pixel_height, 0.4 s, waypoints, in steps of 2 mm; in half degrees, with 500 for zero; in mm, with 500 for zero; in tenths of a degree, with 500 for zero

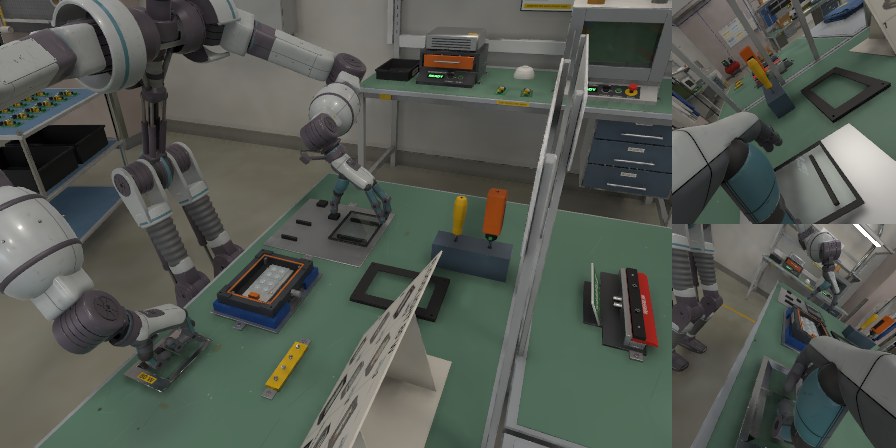R -365 745 727, 7 99 8, 58 -11 80, 4, tips 25 41 133, 27 76 135, 9 54 93. L 41 680 1194, 2 100 -1, -91 2 41, 119, tips 21 17 150, 30 -133 152, 6 -133 153. Base. Camera 1550, -2 51 86, 100 3 0

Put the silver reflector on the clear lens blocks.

R175353403500500501496t499506500i500496501m500500500 L357212436500500500500t500500500i500500500m500500500 B500500500
